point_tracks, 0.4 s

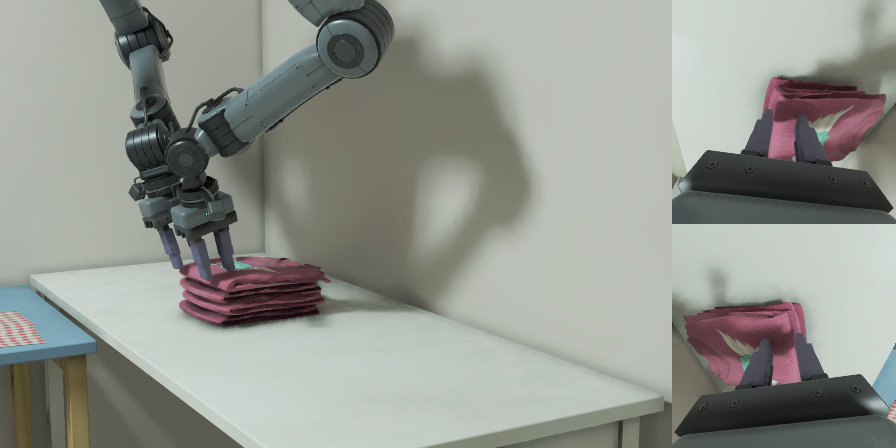R -203 74 1781, 17 91 38, -80 36 -49, 34. L -265 60 1871, 29 94 20, 80 -35 49, 32. Base. Camera 437, 0 -99 -15
0: (199.9, 201.5, 1.735)
1: (228.9, 260.4, 1.794)
2: (202.0, 272.4, 1.768)
10: (165.0, 193.2, 1.846)
11: (199.1, 251.3, 1.884)
12: (173.7, 262.0, 1.858)
base: (0.000, 0.000, 0.000)

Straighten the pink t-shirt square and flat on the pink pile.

0: (201.2, 209.9, 1.738)
1: (230.1, 268.5, 1.797)
2: (203.3, 280.5, 1.770)
10: (165.8, 201.1, 1.849)
11: (199.9, 259.0, 1.886)
12: (174.5, 269.8, 1.860)
